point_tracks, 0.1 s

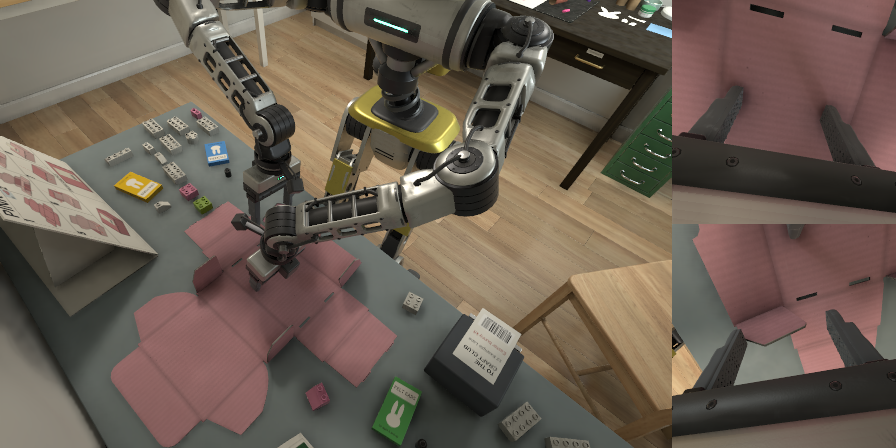R -138 -31 804, -13 69 72, -65 48 -58, 82. L -134 101 780, -24 45 86, 67 -57 49, 80. Base. Camera 699, 5 -62 -79
0: (271.8, 164.7, 0.718)
1: (288.3, 198.4, 0.833)
2: (252.9, 220.0, 0.774)
10: (277.3, 248.4, 0.677)
11: (288.4, 256.3, 0.804)
12: (252.8, 286.1, 0.755)
base: (0.000, 0.000, 0.000)

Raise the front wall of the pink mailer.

0: (262.5, 166.8, 0.699)
1: (278.5, 202.3, 0.811)
2: (245.0, 221.9, 0.757)
10: (278.5, 251.7, 0.688)
11: (289.6, 259.0, 0.815)
12: (254.4, 288.7, 0.767)
